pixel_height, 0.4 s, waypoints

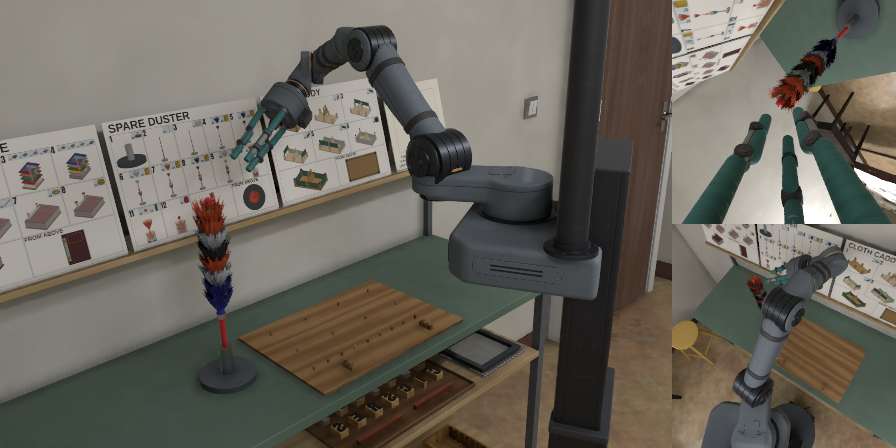R -222 368 1454, -53 59 -62, 37 81 46, 36. Base. Camera 888, -1 35 94, 100 4 0

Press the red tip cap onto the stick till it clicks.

done
